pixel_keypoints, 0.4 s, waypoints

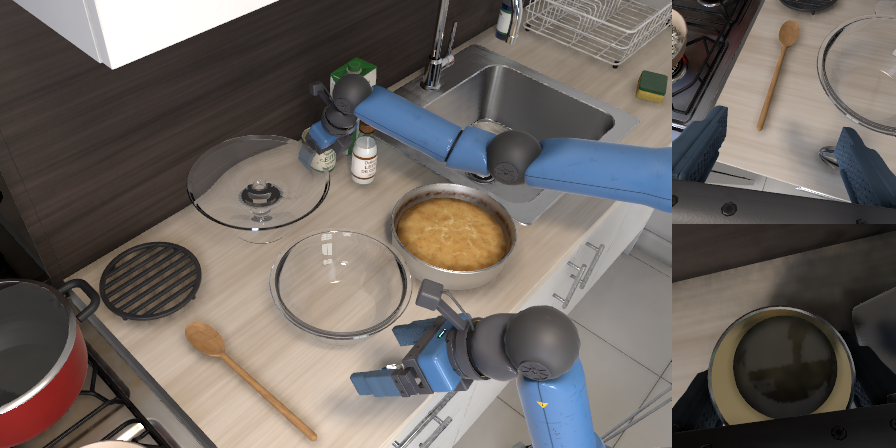R -39 -150 1361, -31 43 85, 71 -48 51, 86. L 63 174 802, -68 23 70, 56 -45 70, 94. Camera 896, 3 -70 -71

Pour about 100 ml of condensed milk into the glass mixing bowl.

R498351500468409504494385496 L623687500
